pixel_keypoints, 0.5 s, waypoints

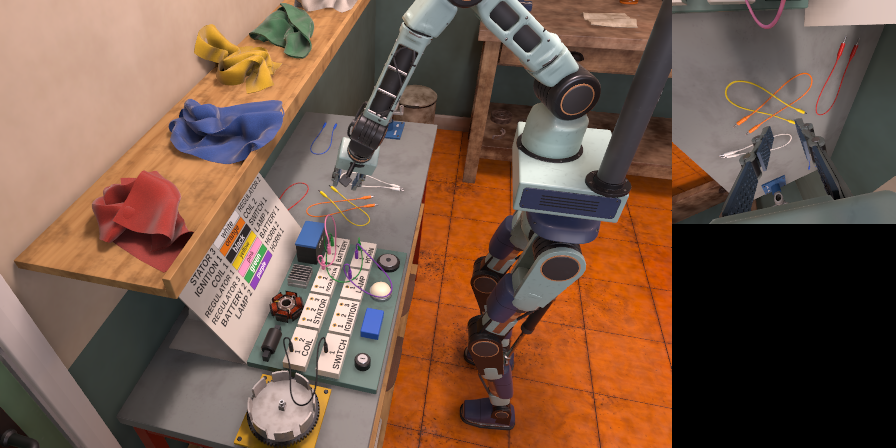R 28 -117 1363, -17 32 93, -97 -21 -10, 40. Base. Camera 1721, -3 -75 -66

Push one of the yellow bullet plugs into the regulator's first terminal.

R517422514512429519491434509
